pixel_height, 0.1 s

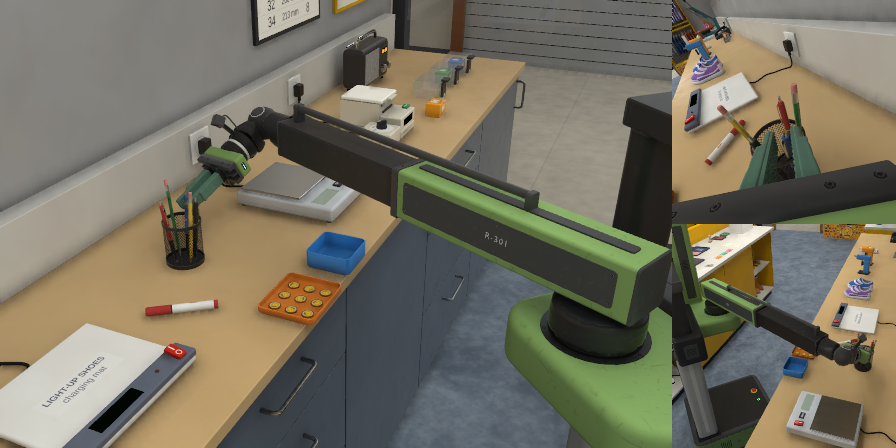R -313 663 1394, -58 45 -68, -73 9 68, 19. Camera 785, 0 46 89, 100 0 0

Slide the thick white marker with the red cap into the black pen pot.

R187202123500500500507
